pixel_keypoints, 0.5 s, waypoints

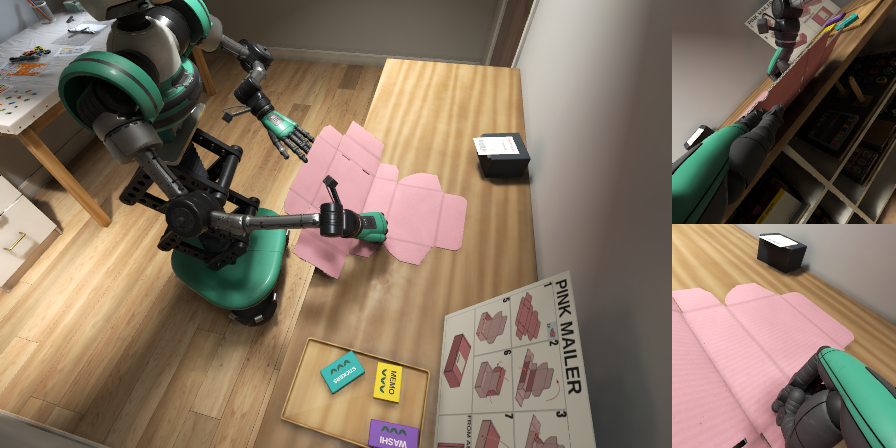R 86 19 966, -2 32 95, 98 -20 8, 0, tips 21 44 80, 18 45 123, 6 44 74, -10 40 66, -22 39 60. L -141 -201 1086, 24 71 66, -72 -32 62, 29, tips 55 -104 74, 27 -143 97, 4 -153 102, -17 -143 101, -40 -123 85. Base. Camera 1591, -6 -61 -79

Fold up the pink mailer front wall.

R536493514526515512533513512t500501500i498511503m500500500r500501500l500500500 L423352536428395542440405544t500500500i500500500m500499499r500499498l500501501 B500500500
